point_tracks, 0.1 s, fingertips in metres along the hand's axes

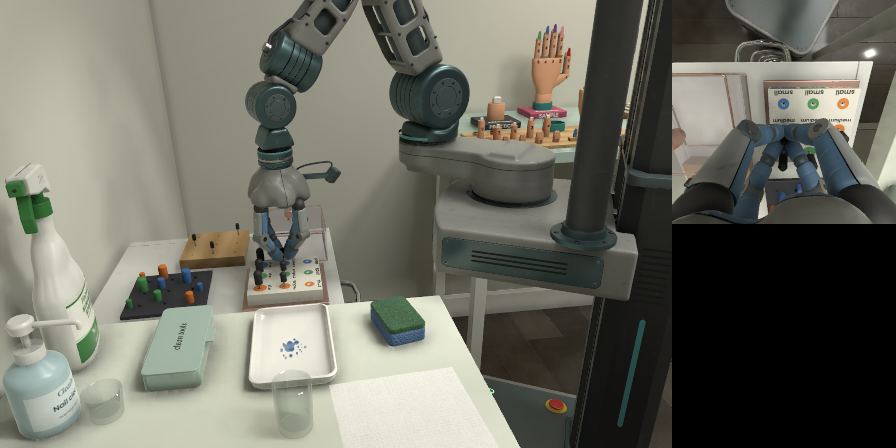R -95 45 971, 5 92 40, -64 33 -69, 9, tips 0 -12 158, 13 0 157, 0 16 158, -16 0 158. Base. Camera 485, -4 -92 -40
0: (277.1, 185.3, 0.924)
1: (288.5, 244.6, 0.981)
2: (277.2, 250.4, 0.961)
3 thumb: (0.000, -0.012, 0.158)
4 index: (0.013, 0.000, 0.157)
5 middle: (0.000, 0.016, 0.158)
6 ring: (-0.016, 0.000, 0.158)
base: (0.000, 0.000, 0.000)

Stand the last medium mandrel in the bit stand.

0: (270.5, 170.9, 0.918)
1: (285.7, 229.8, 0.982)
2: (267.1, 238.7, 0.950)
3 thumb: (0.000, -0.025, 0.157)
4 index: (0.024, 0.000, 0.157)
5 middle: (0.000, 0.027, 0.157)
6 ring: (-0.027, 0.000, 0.157)
